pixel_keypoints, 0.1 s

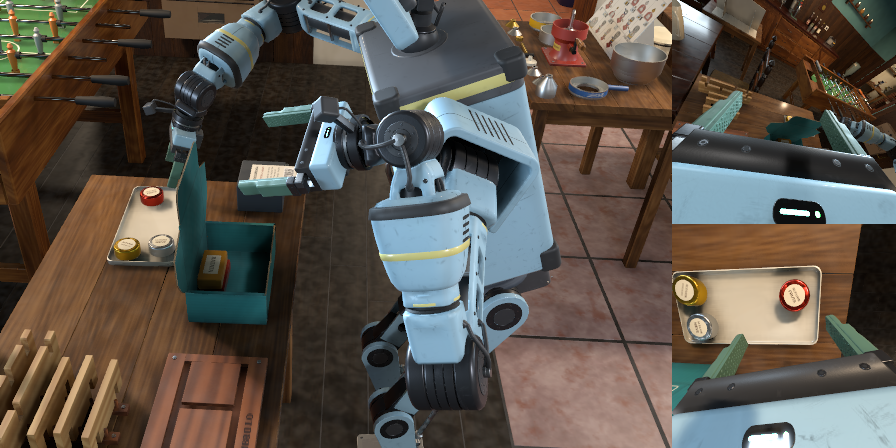R -388 -129 1683, -36 80 48, -22 -57 79, 110. L -99 -96 954, -91 4 41, 21 -81 55, 110. Base. Camera 1002, 4 -81 -59

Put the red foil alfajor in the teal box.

R335362512321448512322405512 L507380500438339500412448500 B500500500
